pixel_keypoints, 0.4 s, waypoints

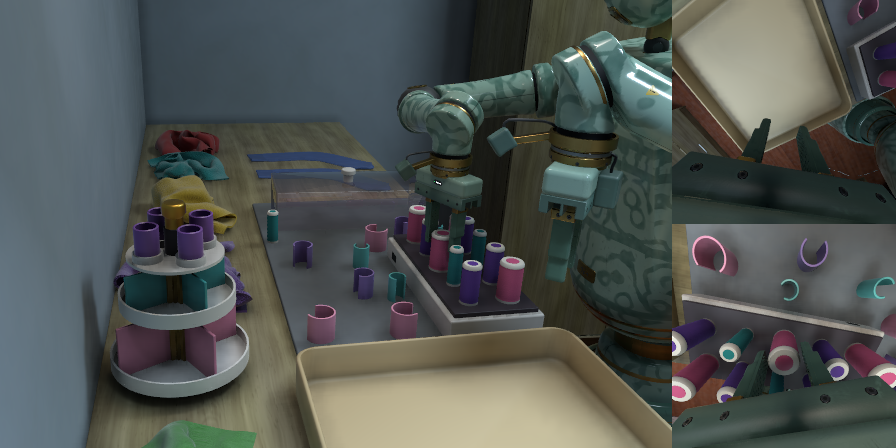R 183 27 1165, -3 93 36, -59 -31 75, 46. L 255 44 771, -4 93 36, 50 -29 82, 37. Base. Camera 1331, 4 -93 -36

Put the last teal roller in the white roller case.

R612403494619513496594496493 L740404500 B500500500
